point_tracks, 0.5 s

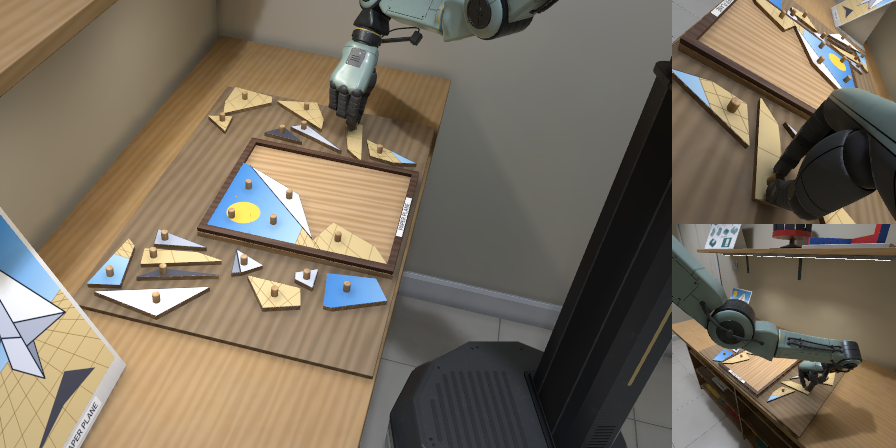R 39 -227 1611, -8 76 64, -43 55 -71, 0, tips 19 44 149, 21 70 151, 8 53 83, -14 48 74. Base. Camera 895, 8 -76 -64
0: (358.4, 70.5, 1.534)
1: (354.7, 117.5, 1.618)
2: (350.9, 121.6, 1.604)
3: (0.019, 0.044, 0.149)
4: (0.021, 0.070, 0.151)
5: (0.008, 0.053, 0.083)
6: (-0.014, 0.048, 0.074)
base: (0.000, 0.000, 0.000)

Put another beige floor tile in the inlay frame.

0: (361.6, 57.7, 1.500)
1: (357.7, 106.3, 1.584)
2: (353.8, 110.3, 1.570)
3: (0.019, 0.051, 0.147)
4: (0.022, 0.063, 0.148)
5: (0.008, 0.053, 0.080)
6: (-0.014, 0.049, 0.071)
